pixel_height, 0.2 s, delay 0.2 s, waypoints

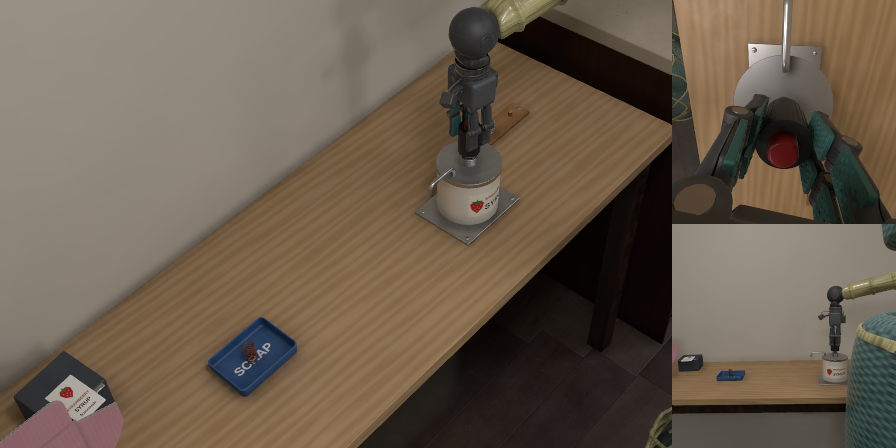R 165 1296 1434, 0 100 0, -53 0 85, 40. Base. Camera 1502, -5 73 68, 100 7 0

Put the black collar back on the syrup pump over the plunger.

R469136192500500500490 B500500500
